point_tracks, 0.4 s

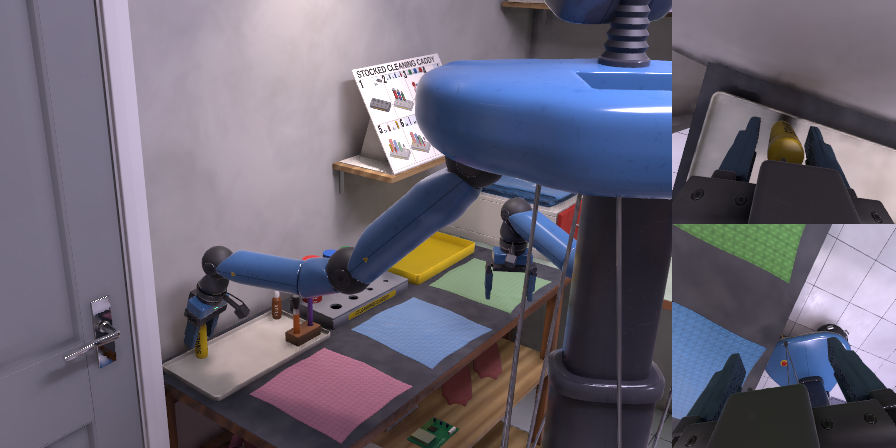R 444 180 1885, 0 93 36, 99 4 -10, 94. L -327 266 1746, -29 81 51, 53 -30 79, 52. Base. Camera 938, 0 -93 -36
0: (511.8, 250.3, 1.841)
1: (485.1, 292.1, 1.890)
2: (530.2, 294.3, 1.879)
10: (208.3, 296.6, 1.685)
11: (208.0, 328.5, 1.775)
12: (187.5, 341.3, 1.718)
base: (0.000, 0.000, 0.000)

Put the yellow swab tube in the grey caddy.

0: (511.8, 250.2, 1.841)
1: (485.1, 292.0, 1.890)
2: (530.2, 294.2, 1.879)
10: (208.2, 296.4, 1.686)
11: (200.7, 332.7, 1.755)
12: (195.0, 336.3, 1.739)
